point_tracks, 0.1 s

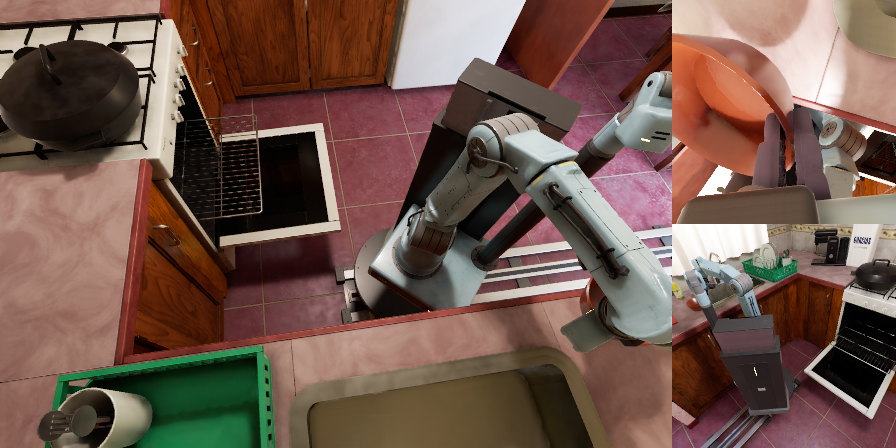R 451 163 610, 28 30 91, -84 53 9, 7. Camera 1626, 2 -46 -89
0: (630.2, 313.0, 0.501)
1: (603.8, 313.5, 0.609)
2: (589.6, 321.4, 0.612)

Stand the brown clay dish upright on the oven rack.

0: (612.7, 310.8, 0.486)
1: (589.7, 315.9, 0.592)
2: (578.1, 320.7, 0.595)
